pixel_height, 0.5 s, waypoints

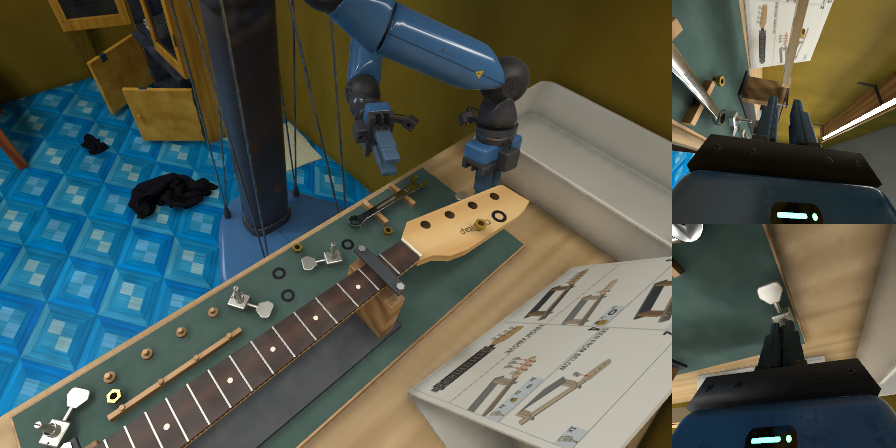R 324 537 510, 15 96 -25, 87 0 50, 7. L 125 470 520, 18 0 -98, 0 -100 0, 20. Base. Camera 605, 4 78 62, 100 -6 0

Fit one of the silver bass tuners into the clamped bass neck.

R441183142499515500493 L389162135 B500500500
